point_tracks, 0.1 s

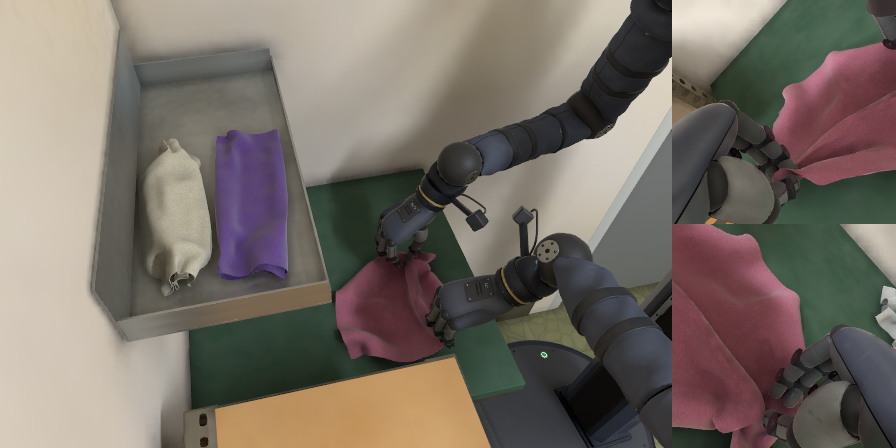R 129 64 971, 9 62 78, -94 31 -14, 9, tips 15 34 124, 21 58 125, 4 59 125, -13 58 122, -27 60 110. L 185 161 822, -4 65 76, 100 2 4, 0, tips 15 -44 121, 19 -58 124, 4 -55 124, -12 -52 122, -28 -54 109. Camera 818, -1 -64 -76
0: (403.5, 217.0, 0.877)
1: (409.3, 253.7, 0.973)
2: (395.3, 258.6, 0.969)
3: (0.015, 0.034, 0.124)
4: (0.021, 0.058, 0.125)
5: (0.004, 0.059, 0.125)
6: (-0.013, 0.058, 0.122)
7: (-0.027, 0.060, 0.110)
10: (467.1, 280.4, 0.731)
11: (455.4, 322.2, 0.822)
12: (443.2, 322.0, 0.821)
13: (0.015, -0.044, 0.121)
14: (0.019, -0.058, 0.124)
15: (0.004, -0.055, 0.124)
16: (-0.012, -0.052, 0.122)
17: (-0.028, -0.054, 0.109)

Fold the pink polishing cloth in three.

0: (402.9, 220.7, 0.883)
1: (407.6, 257.2, 0.979)
2: (395.5, 261.4, 0.975)
3: (0.015, 0.037, 0.123)
4: (0.021, 0.056, 0.125)
5: (0.004, 0.058, 0.125)
6: (-0.013, 0.055, 0.122)
7: (-0.027, 0.058, 0.110)
10: (467.0, 280.3, 0.731)
11: (455.5, 322.1, 0.822)
12: (443.3, 321.9, 0.821)
13: (0.019, -0.068, 0.108)
14: (0.020, -0.040, 0.117)
15: (0.004, -0.049, 0.121)
